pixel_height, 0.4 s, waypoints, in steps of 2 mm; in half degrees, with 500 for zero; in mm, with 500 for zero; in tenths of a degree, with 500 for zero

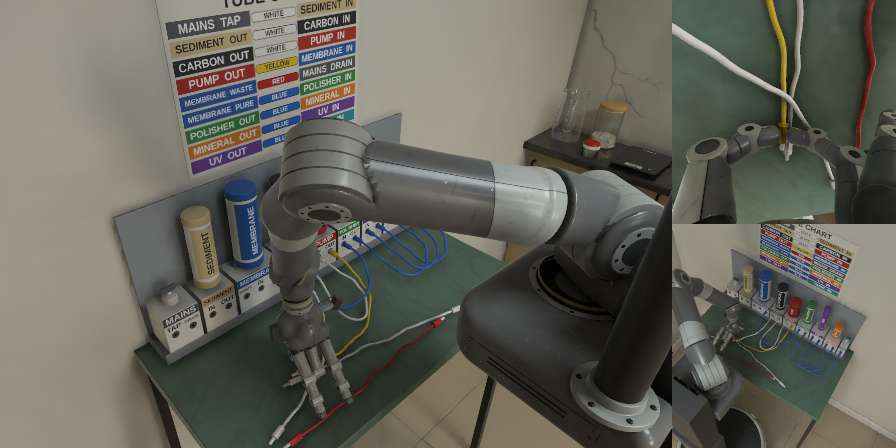R -70 838 710, 4 100 -5, 54 -7 -84, 6, tips 0 -16 158, 30 122 160, 0 12 160, -30 120 161. Base. Camera 1715, 0 55 84, 100 0 0

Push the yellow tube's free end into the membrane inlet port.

R303367441500499500494t500506497i500492506m500491495r500493506
